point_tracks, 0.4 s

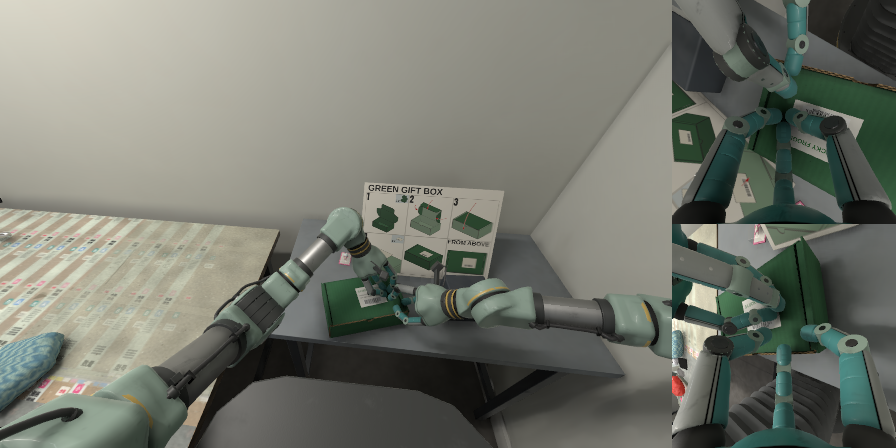R 165 213 646, -52 28 81, 59 80 11, 26, tips 0 -24 147, 26 15 146, -7 4 146. L 137 183 688, 48 78 41, -55 63 -55, 6, tips 0 11 147, 10 -6 147, -9 -6 146. Base. Head 6 41. Camera 681, 0 -75 -66
0: (436.4, 303.2, 0.549)
1: (392.5, 297.1, 0.643)
2: (402.3, 310.2, 0.648)
3: (0.000, -0.024, 0.147)
4: (0.026, 0.015, 0.146)
5: (-0.007, 0.004, 0.146)
10: (365.4, 257.6, 0.640)
11: (381.8, 291.9, 0.681)
12: (385.9, 284.7, 0.696)
13: (0.000, 0.011, 0.147)
14: (0.010, -0.006, 0.147)
15: (-0.009, -0.006, 0.146)
base: (0.000, 0.000, 0.000)
head: (0.100, 0.720)

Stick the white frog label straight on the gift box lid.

0: (435.7, 305.1, 0.553)
1: (392.1, 298.5, 0.648)
2: (402.0, 311.8, 0.653)
4: (0.027, 0.018, 0.148)
5: (-0.007, 0.004, 0.145)
10: (365.9, 257.3, 0.640)
11: (382.3, 291.6, 0.681)
12: (386.3, 284.4, 0.696)
14: (0.009, -0.005, 0.146)
15: (-0.010, -0.005, 0.147)
